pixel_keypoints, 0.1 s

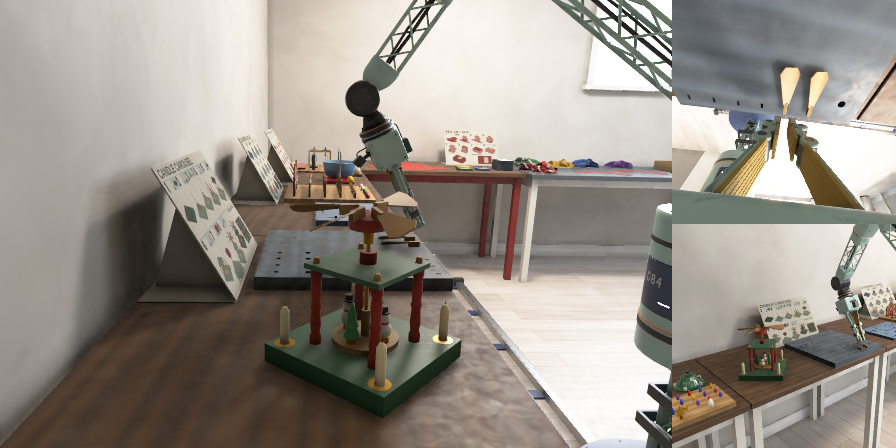R 207 -13 1301, 41 87 26, -6 -26 96, 14. Camera 381, 3 -97 -22

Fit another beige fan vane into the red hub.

R560431500579495501576490501
